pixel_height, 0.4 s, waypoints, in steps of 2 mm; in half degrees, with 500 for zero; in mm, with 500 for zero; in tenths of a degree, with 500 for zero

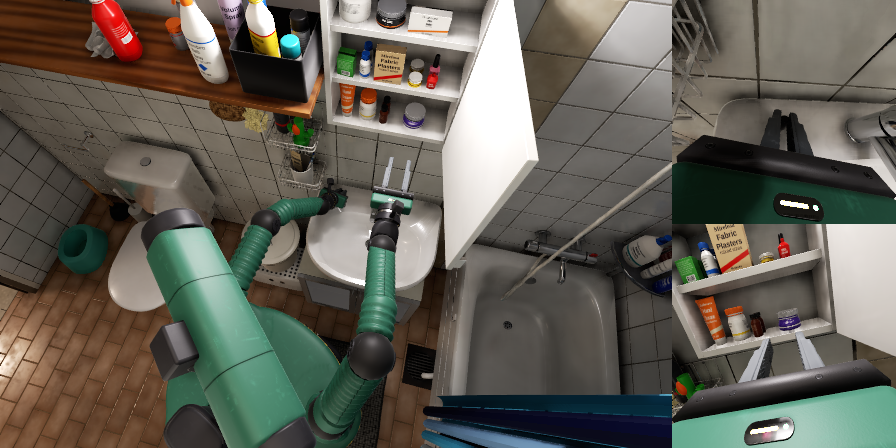R 162 919 619, 24 -5 97, 97 -1 -24, 38. L -4 1469 845, 31 71 63, 90 0 -44, 12. Base. Camera 2321, -2 91 42, 100 2 0

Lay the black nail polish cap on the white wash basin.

R398165697 L341192421500500500488 B500500500
